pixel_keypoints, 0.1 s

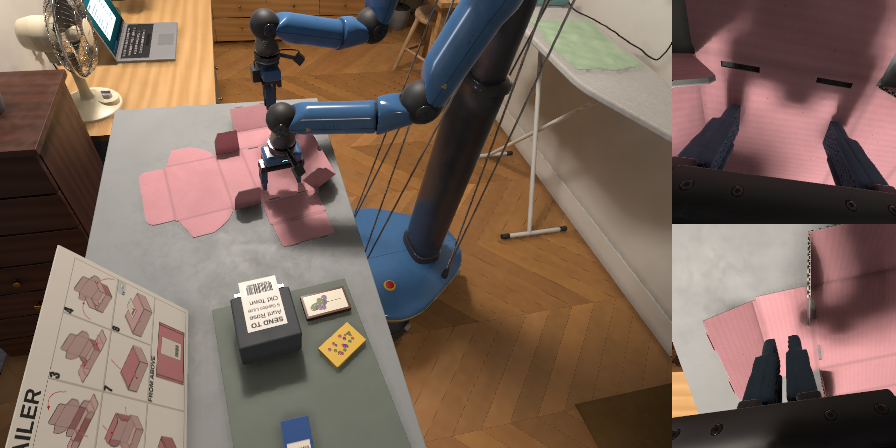R -191 -351 1233, -6 68 73, 37 70 -62, 11. L -150 -120 1164, -12 54 83, -93 24 -29, 85. Base. Camera 833, 7 -65 -76

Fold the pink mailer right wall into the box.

R420251520421303524426318510 L446395510426445509465432510 B500500500
